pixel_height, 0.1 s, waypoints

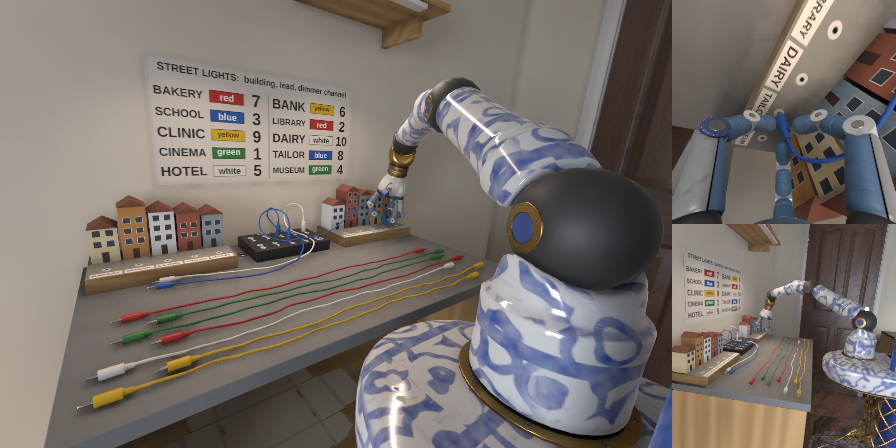R 168 220 966, -12 96 24, -56 -27 78, 22, tips 0 -18 137, 18 9 132, -17 9 132. Base. Camera 279, 1 25 97, 100 -4 0

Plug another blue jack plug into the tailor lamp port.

R384215066495502488506t500497496i502502500m498502500 B500500499
